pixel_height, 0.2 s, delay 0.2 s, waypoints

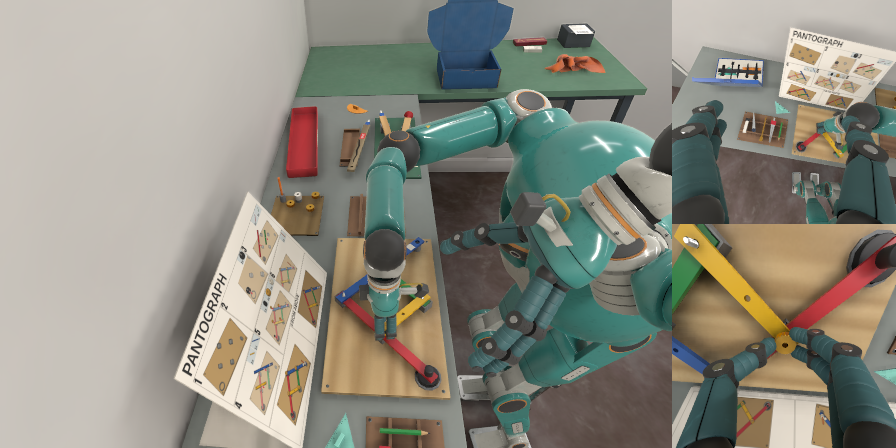R 51 752 496, 0 100 4, 3 4 -100, 14, tips 0 -17 146, 12 14 147, -12 15 147. L 121 375 279, -68 74 1, -5 -6 100, 126, tips 0 75 145, 12 -74 147, -12 -74 147. Base. Camera 809, -4 68 73, 100 6 0

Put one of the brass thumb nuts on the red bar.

R382324056501564500504t500497500i500502500m500502500 L467296434500500501500 B500500500
